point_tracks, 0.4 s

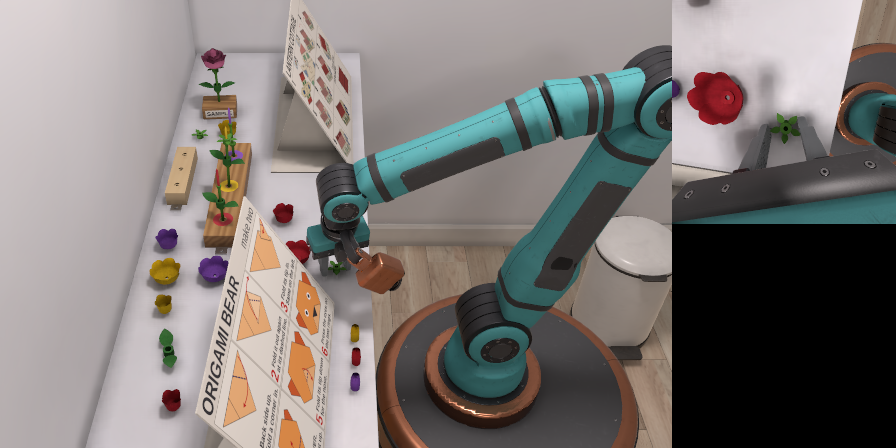R -1 84 1441, -5 62 78, 94 -23 24, 38. Base. Camera 1048, 0 -74 -67
0: (337.8, 228.2, 1.346)
1: (320.7, 268.7, 1.434)
2: (348.2, 261.7, 1.447)
base: (0.000, 0.000, 0.000)

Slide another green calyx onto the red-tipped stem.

0: (325.0, 204.4, 1.323)
1: (308.5, 246.9, 1.411)
2: (336.1, 240.2, 1.424)
